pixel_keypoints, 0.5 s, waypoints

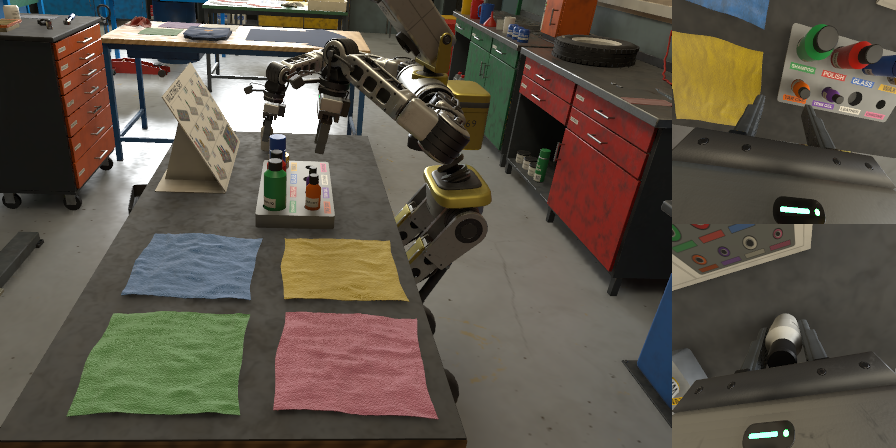R -231 -292 1859, -23 87 44, -4 -46 89, 41. L -37 -185 1298, -23 86 45, -5 -47 88, 52. Base. Camera 1474, 6 -89 -46

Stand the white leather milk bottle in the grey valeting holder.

R436297490429353493430347488 B500500500
